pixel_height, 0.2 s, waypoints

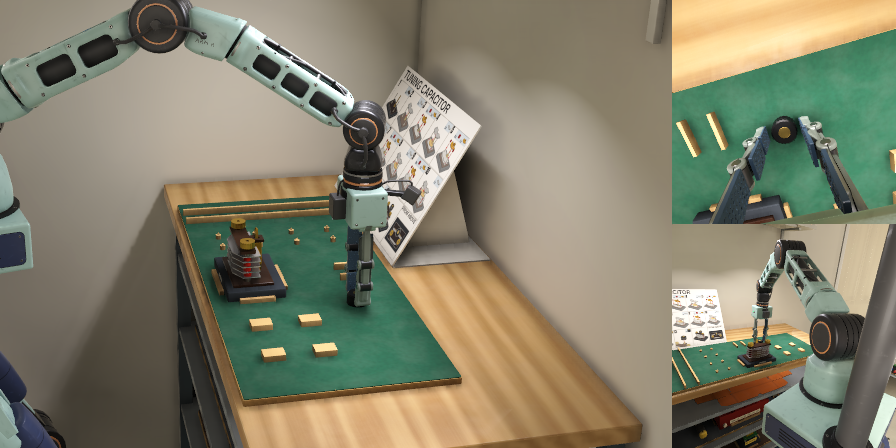R 64 808 1685, 0 100 0, 25 0 -97, 45. Base. Camera 851, 1 38 92, 100 -3 0

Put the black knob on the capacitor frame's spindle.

R357286041500500500500 B500500500
